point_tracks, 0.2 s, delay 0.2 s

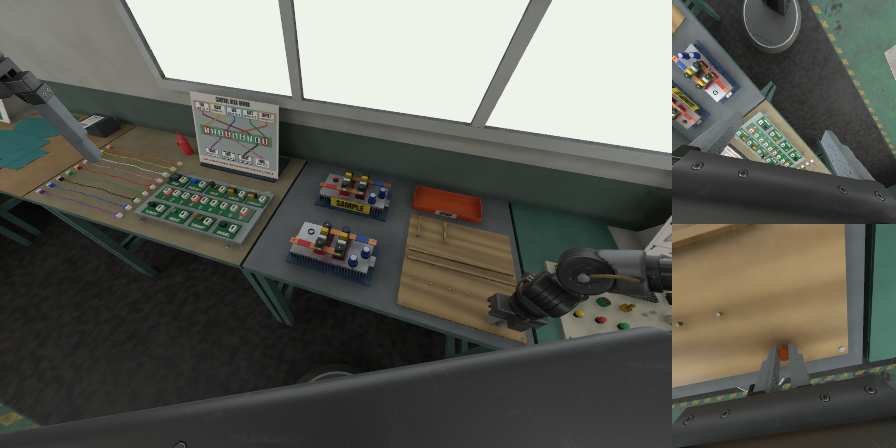R 452 276 652, 0 61 79, 95 24 -19, 14. L -366 -75 274, 0 61 79, -94 28 -22, 110. Base. Camera 1533, 0 -61 -79
0: (521.4, 306.2, 0.558)
1: (487.9, 318.1, 0.656)
2: (500.9, 322.0, 0.649)
10: (-132.4, 32.9, 0.180)
11: (-41.7, 172.6, 0.260)
12: (92.3, 149.0, 0.289)
base: (0.000, 0.000, 0.000)

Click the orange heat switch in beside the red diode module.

0: (515.3, 296.5, 0.544)
1: (484.6, 310.9, 0.640)
2: (492.5, 313.2, 0.637)
10: (-132.2, 33.0, 0.180)
11: (-41.6, 172.6, 0.260)
12: (92.3, 149.0, 0.289)
